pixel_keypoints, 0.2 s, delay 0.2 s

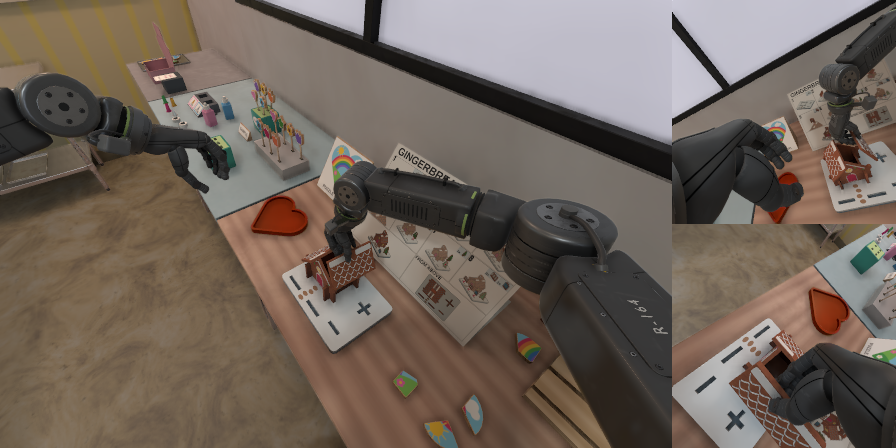R 19 74 651, 28 87 41, -62 -16 77, 3, tips 12 30 105, 18 46 106, 4 45 105, -11 41 103, -23 42 92. L -209 -75 486, 25 70 67, -61 65 -45, 26, tips 13 -20 104, 18 -58 105, 3 -58 105, -11 -59 102, -23 -60 92. Base. Camera 701, 0 -69 -72

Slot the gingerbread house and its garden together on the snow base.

R478477535499545538494542529t498514495i499491497m500498499r501496498l500501500 L331332499365446497388420502t500500500i500500500m500500500l500500500 B500500500
